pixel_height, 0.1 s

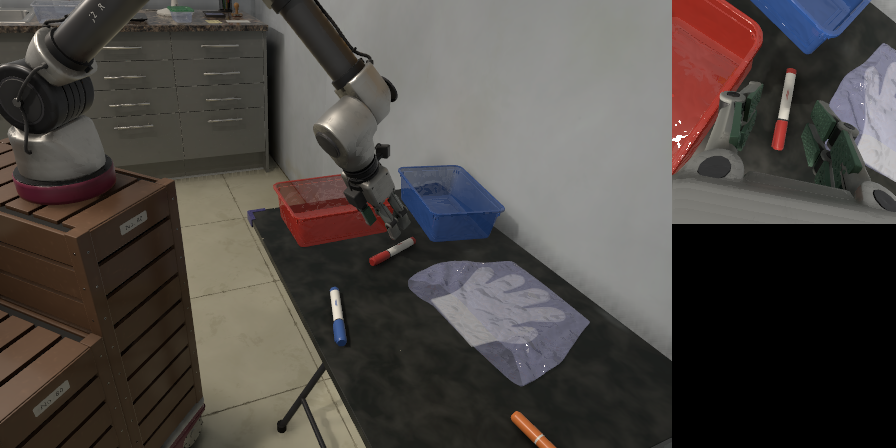R 129 472 818, 42 85 31, 63 -3 -77, 58. Camera 562, 3 51 86, 100 -6 0

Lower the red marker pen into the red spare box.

R393226063499494504500
